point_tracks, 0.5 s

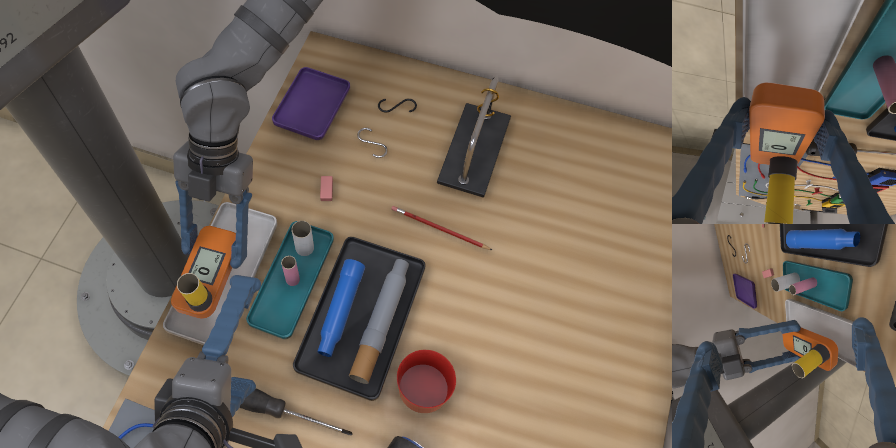R -109 132 811, 16 -38 91, -9 92 39, 124. L -179 36 1027, -10 80 59, 95 25 -19, 61. Camera 1014, -4 -46 -89
0: (207.5, 399.1, 0.702)
1: (243.5, 282.0, 0.783)
2: (239.3, 387.4, 0.840)
10: (212.6, 179.1, 0.956)
11: (238.6, 254.3, 1.019)
12: (188.3, 240.1, 1.034)

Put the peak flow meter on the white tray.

0: (207.6, 399.1, 0.702)
1: (243.5, 281.9, 0.783)
2: (239.5, 387.4, 0.840)
10: (220.8, 200.3, 1.009)
11: (241.1, 268.3, 1.078)
12: (199.7, 254.5, 1.092)
